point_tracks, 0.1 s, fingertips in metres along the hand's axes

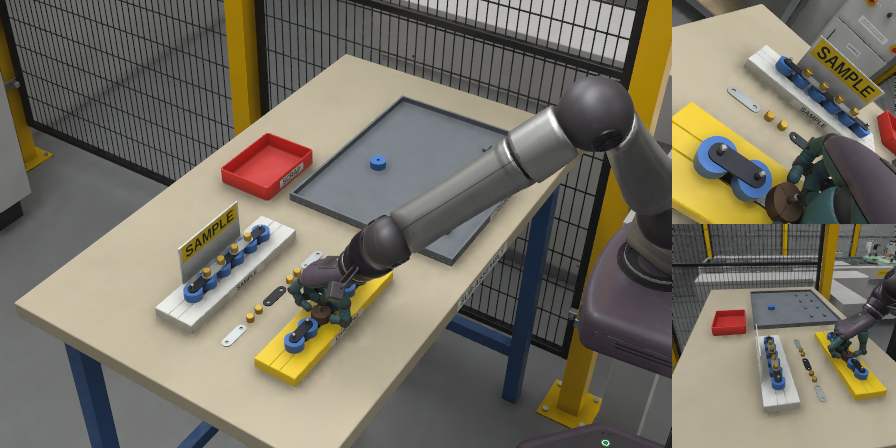R -25 155 1557, 0 78 63, -83 -35 43, 23, tips 16 20 107, 16 73 108, 6 44 74, -10 40 66, -21 39 59. Camera 1125, 0 -78 -63
0: (319.3, 262.2, 1.481)
1: (330.8, 321.5, 1.547)
2: (309.4, 311.4, 1.566)
3 thumb: (0.016, 0.020, 0.107)
4 index: (0.016, 0.073, 0.108)
5 middle: (0.006, 0.044, 0.074)
6 ring: (-0.010, 0.040, 0.066)
7 little: (-0.021, 0.039, 0.059)

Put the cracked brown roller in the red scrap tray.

0: (319.2, 262.1, 1.481)
1: (329.5, 320.9, 1.548)
2: (310.4, 311.8, 1.565)
3 thumb: (0.016, 0.023, 0.107)
4 index: (0.017, 0.068, 0.108)
6 ring: (-0.010, 0.040, 0.065)
7 little: (-0.022, 0.040, 0.059)
